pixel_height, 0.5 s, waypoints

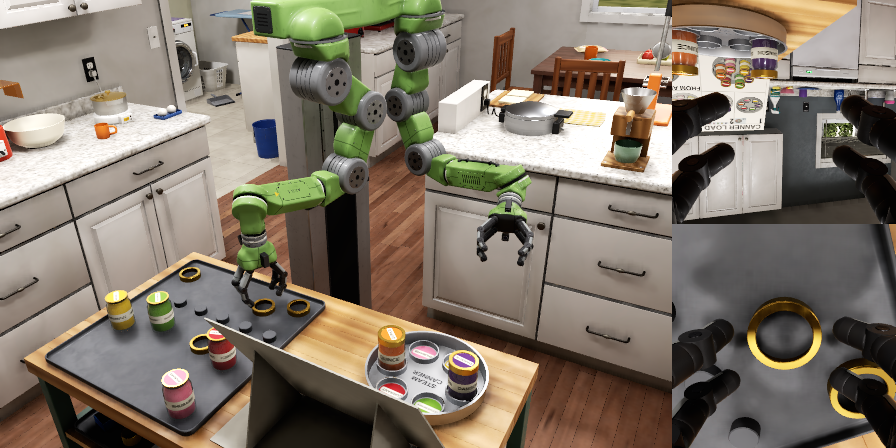R -227 829 1232, 0 100 0, 83 0 56, 60, tips 19 -38 146, 18 38 146, -18 39 146, -18 -39 146. L 359 724 1203, -30 35 -89, 95 0 -32, 68, tips 19 42 147, 18 -42 147, -18 -41 147, -18 42 147. Base. Camera 883, -2 46 89, 100 5 0

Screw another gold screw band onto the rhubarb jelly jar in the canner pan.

R262304019500500500499i500500500r500500500 L502253159t500500500i500500500m500500500r500501500 B500500500
